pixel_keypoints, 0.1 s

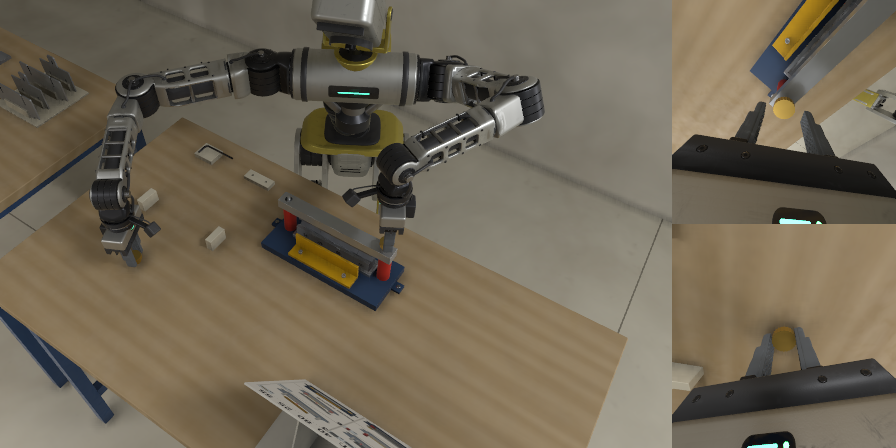R -470 73 1356, -1 64 77, -13 76 -63, 30. L 109 24 1219, -1 64 77, 6 -77 64, 50. Base. Camera 1119, 1 -64 -77

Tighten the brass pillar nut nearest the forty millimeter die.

R285496500302535498296555502 L555465510 B500500500
